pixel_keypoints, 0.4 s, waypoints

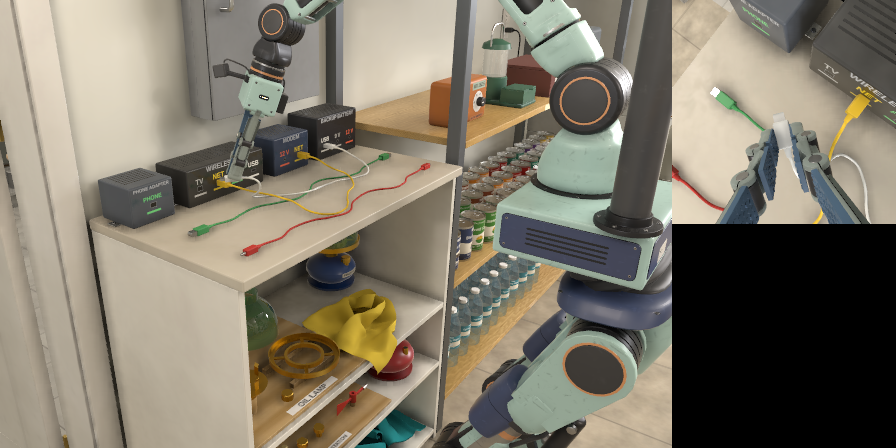R -194 -109 1211, -34 90 28, -25 -38 89, 16. Base. Camera 1315, 0 -92 -39

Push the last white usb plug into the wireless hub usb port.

R447325546428406569432402556 B500500500
